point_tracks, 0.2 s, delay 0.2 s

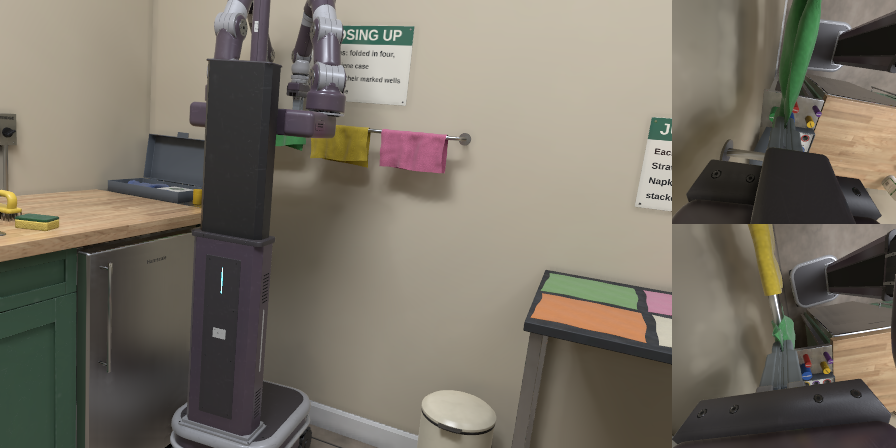R -150 -414 2092, -9 98 18, -42 13 -90, 3. L -297 -440 2159, -9 98 18, -43 12 -90, 2. Base. Camera 1270, 9 -98 -18
0: (298.5, 83.4, 2.070)
1: (297.5, 115.6, 2.102)
2: (294.7, 115.3, 2.082)
10: (262.2, 81.2, 2.138)
11: (258.6, 112.1, 2.149)
12: (261.7, 112.4, 2.169)
base: (0.000, 0.000, 0.000)

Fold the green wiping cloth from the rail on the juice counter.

0: (297.8, 75.9, 2.056)
1: (297.8, 108.3, 2.095)
2: (294.7, 108.3, 2.073)
10: (261.3, 74.0, 2.124)
11: (258.6, 105.4, 2.141)
12: (261.9, 105.4, 2.162)
